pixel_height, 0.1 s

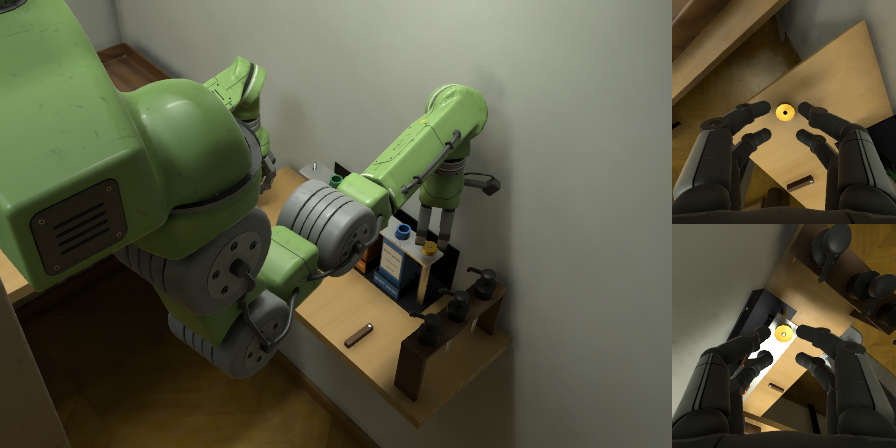R 209 890 881, 1 100 0, -19 0 -98, 27, tips 18 -22 147, 18 22 147, -18 22 147, -18 -21 147. L -134 1036 1150, 0 100 0, 99 0 13, 30, tips 18 23 147, 18 -23 147, -18 -23 147, -18 23 147. Base. Camera 1089, 3 71 71, 100 -5 0

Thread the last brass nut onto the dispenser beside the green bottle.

R431232196500500500501t500501500i500500500m500500500r500500500 L248184050500500500499t500499500i500502500m500502500r500498499 B500500500
